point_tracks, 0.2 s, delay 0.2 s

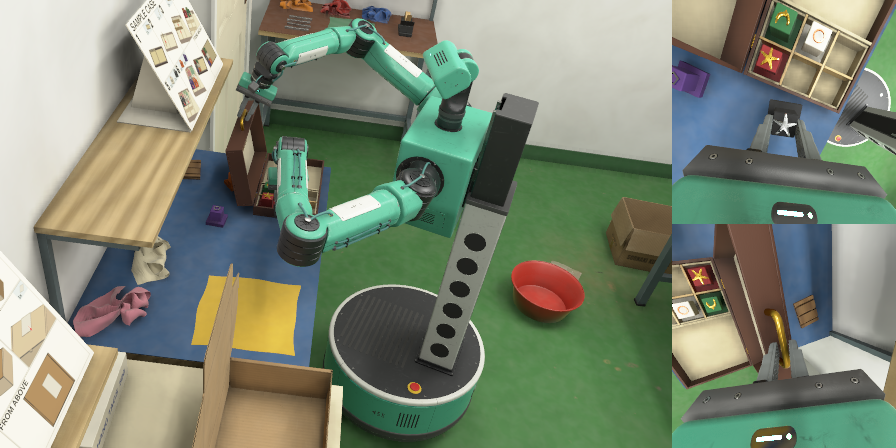R -280 -335 1983, -47 69 56, -88 -40 -24, 16. L -152 -67 1907, -16 64 76, 98 0 20, 33. Base. Camera 2007, 13 -78 -61
0: (259.1, 81.7, 1.916)
1: (248.7, 116.0, 1.987)
2: (237.9, 110.9, 1.979)
10: (287.7, 172.0, 1.817)
11: (292.3, 200.4, 1.913)
12: (274.4, 200.2, 1.902)
base: (0.000, 0.000, 0.000)

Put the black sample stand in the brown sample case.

10: (291.4, 161.6, 1.876)
11: (296.0, 190.7, 1.969)
12: (281.8, 188.9, 1.967)
